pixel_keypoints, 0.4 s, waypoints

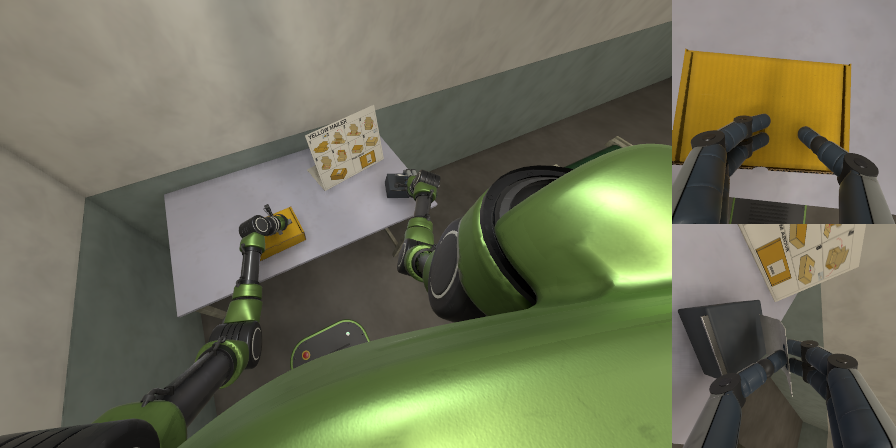R 331 -225 1051, -1 -57 82, 0 -82 -57, 0, tips 0 -4 143, 12 8 146, -12 8 146. L -249 16 971, -20 13 97, 89 -40 23, 30, tips 0 24 146, 12 -23 147, -12 -23 147. Base. Camera 971, 0 -50 -87

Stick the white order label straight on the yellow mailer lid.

R578442494569428494569422494t500507496i500493496m500493496 L440499500448499502435508499t500500500i500501500m500499500 B500500500
